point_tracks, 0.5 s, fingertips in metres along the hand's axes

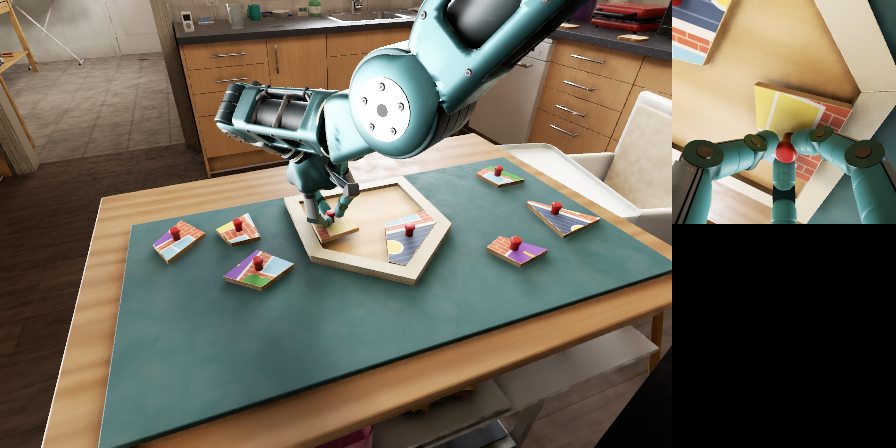R -10 -21 694, 19 62 76, -97 22 6, 12, tips 0 -14 152, 13 8 152, -12 7 152. Base. Camera 436, -1 -82 -58
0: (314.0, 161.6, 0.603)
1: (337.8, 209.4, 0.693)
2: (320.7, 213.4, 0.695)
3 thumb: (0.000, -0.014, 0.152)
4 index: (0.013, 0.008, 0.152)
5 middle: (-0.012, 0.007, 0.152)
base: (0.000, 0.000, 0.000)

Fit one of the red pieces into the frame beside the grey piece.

0: (313.3, 166.9, 0.608)
1: (336.7, 213.8, 0.698)
2: (320.2, 217.6, 0.700)
3 thumb: (0.000, -0.015, 0.152)
4 index: (0.014, 0.008, 0.152)
5 middle: (-0.013, 0.007, 0.152)
